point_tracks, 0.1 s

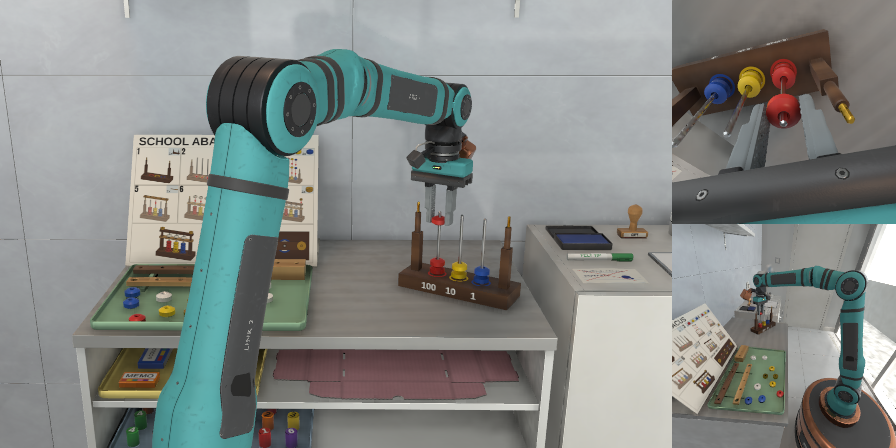R 206 -13 1483, 0 95 31, -85 -16 49, 29. Camera 599, 0 -95 -31
0: (441.5, 157.3, 1.446)
1: (450.1, 218.2, 1.471)
2: (427.4, 214.4, 1.495)

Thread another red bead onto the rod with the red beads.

0: (440.8, 172.7, 1.455)
1: (442.8, 231.8, 1.487)
2: (433.4, 230.1, 1.497)
